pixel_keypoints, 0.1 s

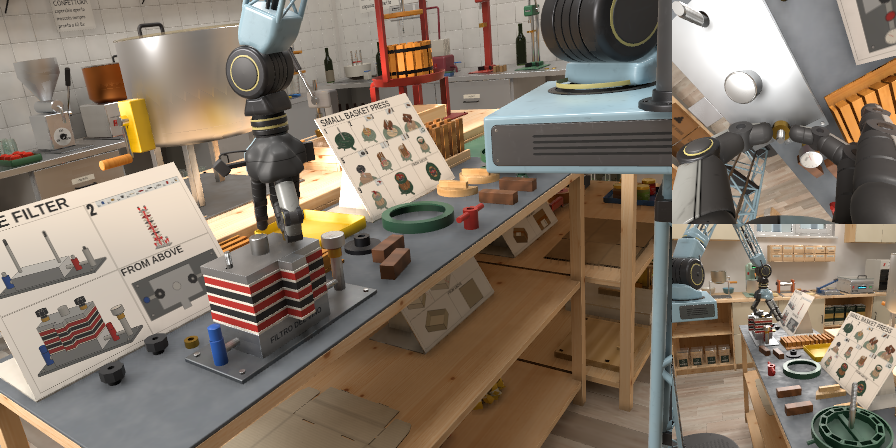R -80 19 1033, 14 94 30, -27 -25 93, 19, tips 0 -26 158, 30 107 171, 0 16 161, -30 106 172. Base. Camera 472, -13 -94 -30

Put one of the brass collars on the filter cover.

R441412499455518496450507501t500499500i500501500m500501499r500500501 B500500500
